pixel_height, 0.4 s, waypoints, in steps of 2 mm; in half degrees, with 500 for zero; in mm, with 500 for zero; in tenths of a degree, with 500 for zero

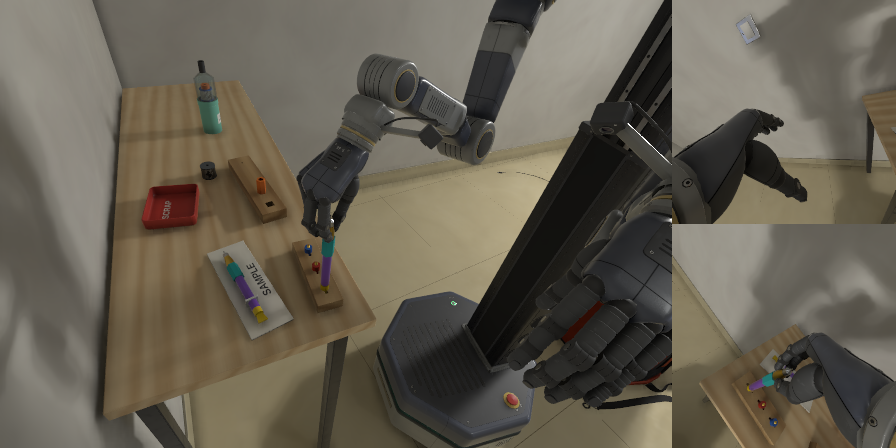R 15 373 411, -2 100 -3, -68 -3 -73, 7, tips 14 36 123, 24 59 125, 6 56 125, -10 42 56, -22 41 51. L 213 279 182, -35 94 -2, 61 24 75, 96, tips 15 12 123, 21 -106 124, 4 -106 125, -13 -107 122, -28 -104 102. Base. Camera 1323, 5 66 75, 100 -7 0

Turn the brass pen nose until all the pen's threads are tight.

R328230474501598500493t504513496i498492498m500495498r499501499l500501499 L537328522 B500500500
